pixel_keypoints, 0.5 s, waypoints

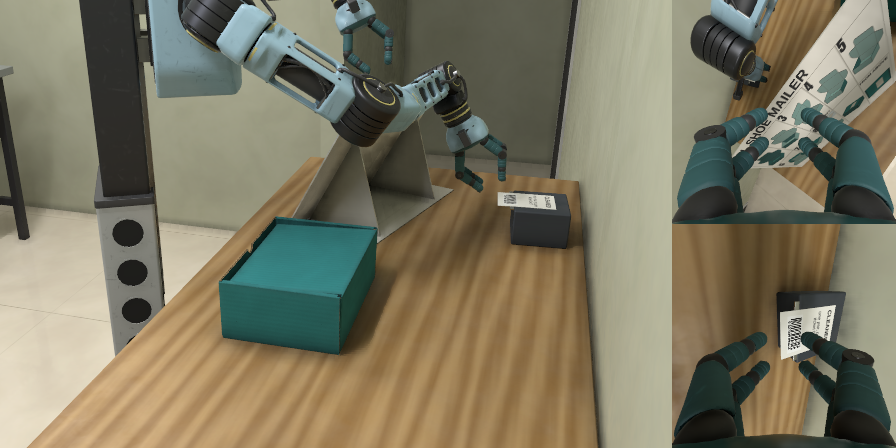R 313 -95 1523, 50 83 25, 85 -40 -35, 34, tips 19 -25 131, 19 25 131, -19 25 131, -19 -24 131. L 84 -335 1550, 43 90 6, -90 43 6, 33, tips 19 25 131, 19 -25 131, -19 -25 131, -19 25 131. Base. Camera 636, 1 -92 -40

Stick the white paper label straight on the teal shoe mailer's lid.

R624384509646463506670440503t500500500i500500501m500500500r500500500 L514180500529266500550251500i500500500m500499500r500500500 B500500500
